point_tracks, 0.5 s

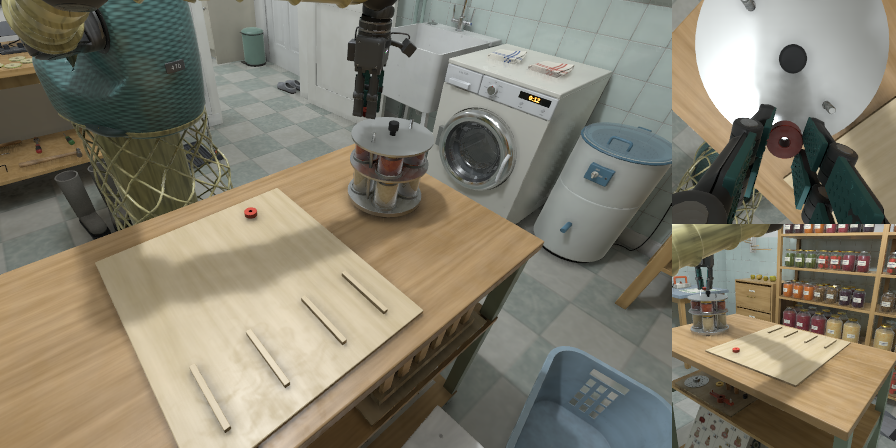R 69 -263 805, -4 75 66, -31 61 -73, 27. Base. Camera 565, 3 -76 -65
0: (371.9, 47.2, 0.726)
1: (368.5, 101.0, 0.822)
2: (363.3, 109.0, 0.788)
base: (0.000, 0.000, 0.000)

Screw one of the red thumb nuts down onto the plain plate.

0: (424.7, 37.4, 0.738)
1: (413.5, 92.0, 0.832)
2: (415.7, 98.9, 0.800)
